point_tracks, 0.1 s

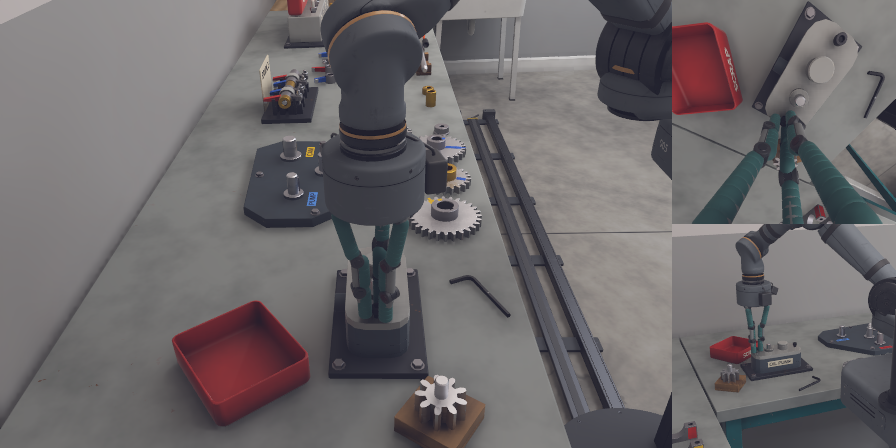R 47 93 667, 6 84 54, 33 -52 79, 12. Camera 520, -5 -84 -54
0: (373.8, 214.8, 0.603)
1: (372.1, 313.3, 0.655)
2: (379.6, 295.8, 0.680)

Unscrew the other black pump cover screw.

0: (374.0, 214.9, 0.603)
1: (370.4, 317.7, 0.649)
2: (381.6, 291.7, 0.686)
